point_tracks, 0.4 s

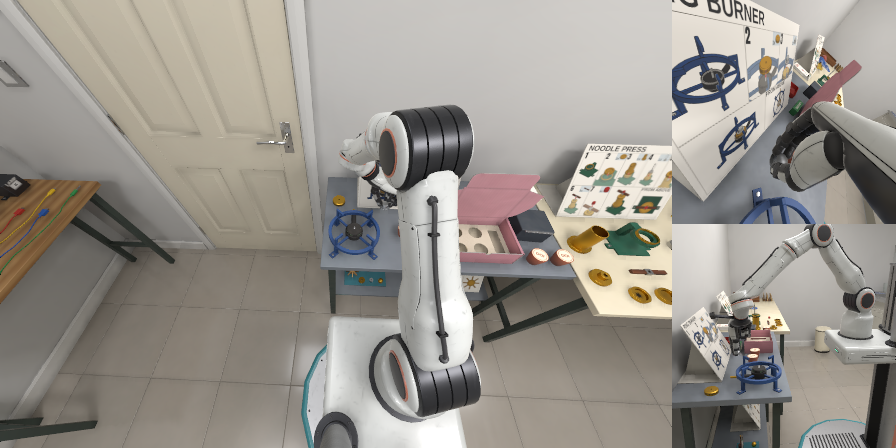R 195 -88 941, 4 58 81, 99 -11 3, 14, tips 23 46 177, 34 78 178, 9 85 178, -14 61 80, -31 59 72. Base. Camera 829, 0 -58 -81
0: (388.9, 178.1, 0.844)
1: (380.3, 201.0, 0.940)
2: (388.9, 200.1, 0.941)
3: (0.023, 0.046, 0.177)
4: (0.034, 0.078, 0.178)
5: (0.009, 0.085, 0.178)
6: (-0.014, 0.061, 0.080)
7: (-0.031, 0.059, 0.072)
base: (0.000, 0.000, 0.000)

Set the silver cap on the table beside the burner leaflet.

0: (390.6, 187.9, 0.911)
1: (384.3, 207.8, 1.009)
2: (389.2, 208.2, 1.006)
3: (0.025, 0.073, 0.167)
4: (0.031, 0.065, 0.173)
5: (0.008, 0.070, 0.172)
7: (-0.030, 0.059, 0.073)
